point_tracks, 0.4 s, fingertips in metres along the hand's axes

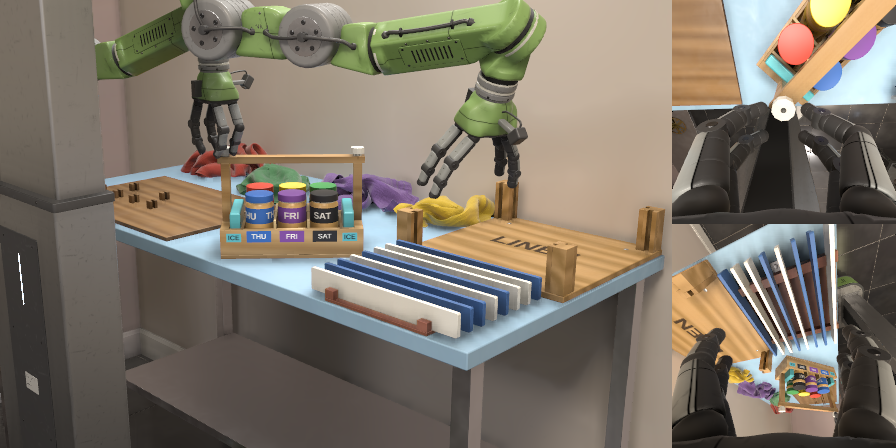R 210 -71 1380, -16 82 55, -89 13 -44, 126, tips 18 -74 147, 18 74 147, -18 74 147, -18 -74 147. L -232 -149 1710, 0 96 28, 67 20 -72, 36, tips 19 26 147, 18 -26 147, -18 -26 146, -18 26 147. Base. Camera 532, 0 -96 -27
0: (487.5, 110.9, 1.314)
1: (505.1, 173.7, 1.413)
2: (429.2, 183.2, 1.348)
3 thumb: (0.018, -0.074, 0.147)
4 index: (0.018, 0.074, 0.147)
5 middle: (-0.018, 0.074, 0.147)
6 ring: (-0.018, -0.074, 0.147)
10: (213.6, 85.1, 1.676)
11: (224.5, 148.7, 1.690)
12: (208.2, 144.7, 1.730)
13 thumb: (0.019, 0.026, 0.147)
14 index: (0.018, -0.026, 0.147)
15 middle: (-0.018, -0.026, 0.146)
16 ring: (-0.018, 0.026, 0.147)
base: (0.000, 0.000, 0.000)

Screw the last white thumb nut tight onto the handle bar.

0: (487.7, 111.1, 1.314)
1: (505.1, 173.9, 1.413)
2: (429.3, 183.3, 1.348)
10: (220.1, 85.8, 1.671)
11: (237.0, 147.5, 1.704)
12: (208.2, 147.7, 1.704)
